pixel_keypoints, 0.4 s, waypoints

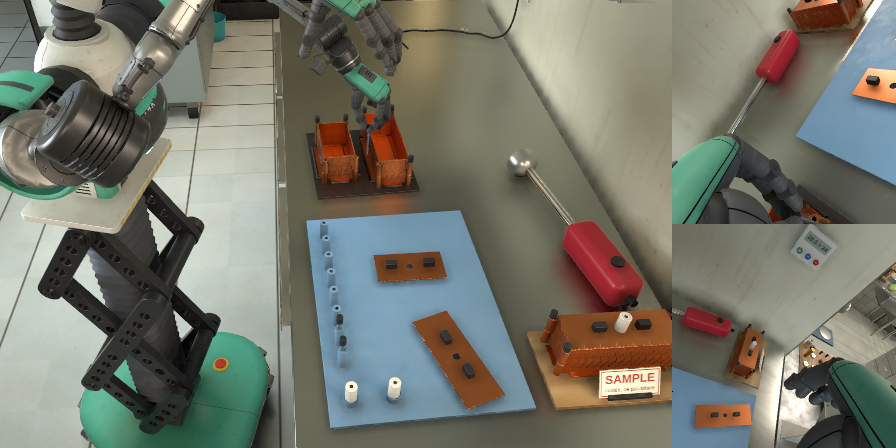R 15 -226 851, -1 73 68, 98 13 -12, 96, tips 15 -12 123, 21 106 124, 4 106 125, -13 107 122, -28 104 102. L 73 -218 1415, -2 73 68, -93 -26 26, 3, tips 16 -36 124, 23 -52 125, 7 -57 126, -10 -43 56, -22 -41 51. Base. Camera 990, 1 -73 -68

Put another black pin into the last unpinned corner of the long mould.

R513125500 L535281522530350521536352522t500487496i499503499m499509496r500501500l501500500 B500500500
